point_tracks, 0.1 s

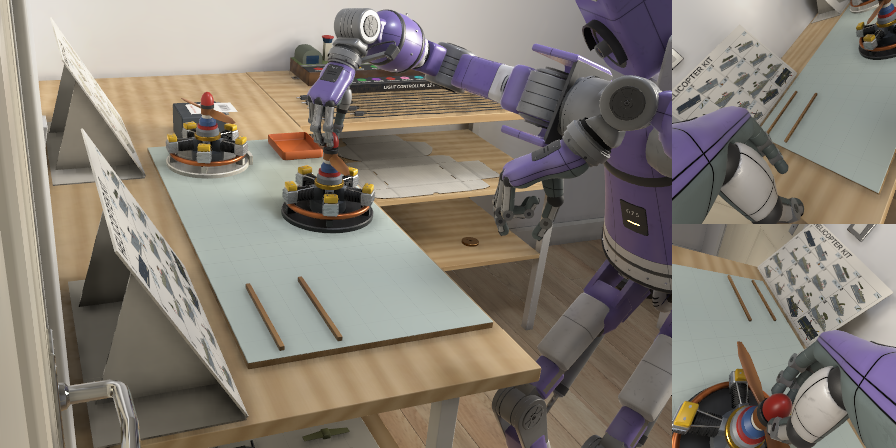R -10 -166 1535, -6 90 43, -50 35 -79, 20, tips 14 29 124, 24 65 126, 6 64 125, -10 41 59. L 256 6 1105, -6 90 43, 98 13 -15, 18, tips 15 -25 125, 15 -70 126, 6 -44 74, -10 -40 66. Base. Camera 675, 6 -90 -43
0: (333.3, 75.4, 1.483)
1: (335.1, 134.0, 1.551)
2: (324.5, 139.5, 1.519)
3: (0.014, 0.029, 0.124)
4: (0.024, 0.065, 0.126)
5: (0.006, 0.064, 0.125)
6: (-0.010, 0.041, 0.059)
10: (534.8, 145.3, 1.053)
11: (534.4, 229.1, 1.102)
12: (506.8, 225.5, 1.108)
13: (0.015, -0.025, 0.125)
14: (0.015, -0.070, 0.126)
15: (0.006, -0.044, 0.074)
16: (-0.010, -0.040, 0.066)
base: (0.000, 0.000, 0.000)

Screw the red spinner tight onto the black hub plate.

0: (333.4, 75.5, 1.483)
1: (335.8, 136.0, 1.541)
2: (324.4, 137.8, 1.528)
3: (0.017, 0.045, 0.120)
4: (0.023, 0.056, 0.123)
5: (0.006, 0.058, 0.122)
6: (-0.010, 0.041, 0.057)
10: (534.9, 145.2, 1.053)
11: (534.4, 229.1, 1.102)
12: (507.1, 225.4, 1.108)
15: (0.006, -0.043, 0.074)
16: (-0.010, -0.040, 0.065)
